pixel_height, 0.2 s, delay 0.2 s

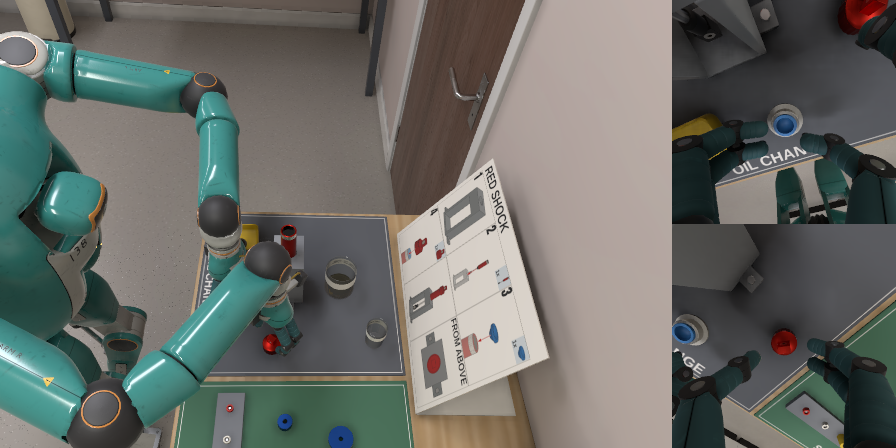R -57 912 450, 0 100 0, 76 0 -65, 51, tips 0 -35 145, 12 33 147, -12 33 147. L -147 933 558, 1 100 1, -37 1 -93, 30, tips 0 24 129, 12 -23 130, -12 -23 131. Base. Camera 972, 6 78 62, 100 -7 0

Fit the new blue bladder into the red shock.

R270332059500500500501t500500500i500500500m500500500 L233294015500500500501t500500500i500500500m500500500 B500500500
